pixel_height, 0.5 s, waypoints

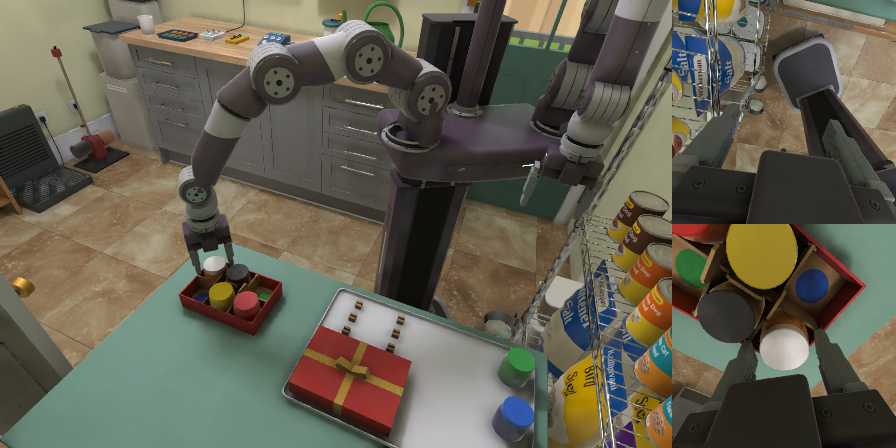R -266 664 643, 0 100 0, -92 0 -38, 65. L 474 461 643, 0 100 1, -92 0 39, 94. Base. Camera 738, 3 64 77, 100 -4 0

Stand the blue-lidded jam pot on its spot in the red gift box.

R234261113499521500500 L550204277 B500500500
